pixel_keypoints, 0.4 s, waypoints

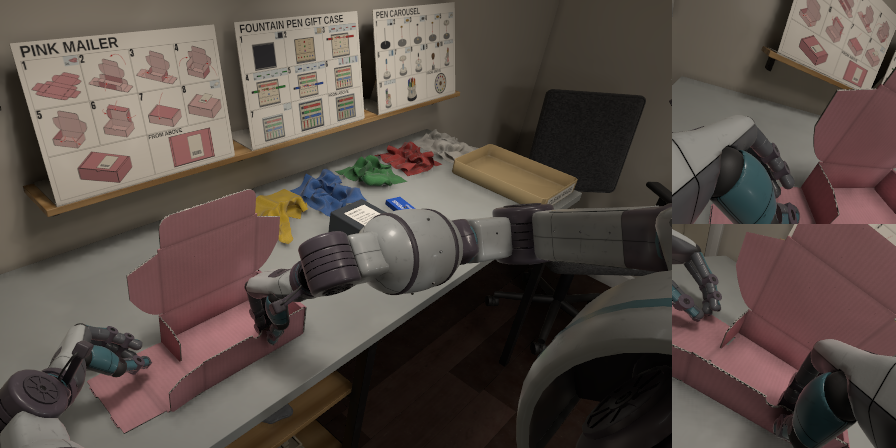R -127 202 1003, -10 84 54, -68 -45 58, 0, tips 20 47 153, 27 63 155, 5 64 154. L -354 225 941, 54 23 81, 68 45 -58, 18, tips 21 -32 153, 30 -70 154, 6 -69 154. Base. Camera 763, 10 -85 -52

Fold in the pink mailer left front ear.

R434589505436669503427657506t505529488i502479491m501491496 L227750403307769402288730424t500510500i500482500m500481500 B500500500
